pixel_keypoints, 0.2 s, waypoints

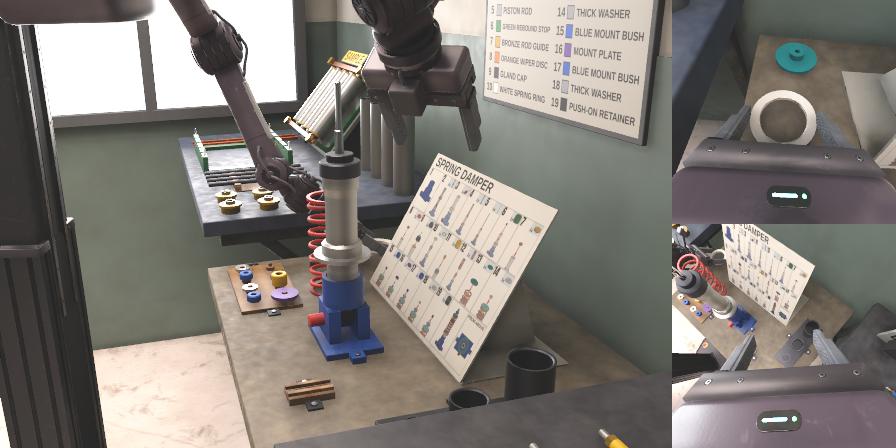R 120 -106 833, 31 59 74, 87 13 -47, 83. L 89 42 1572, 78 51 38, 25 30 -92, 93. Base. Camera 575, -3 -95 -31

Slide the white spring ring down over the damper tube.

R575251501559361501639371501 L495457493543511491533491486 B500500500
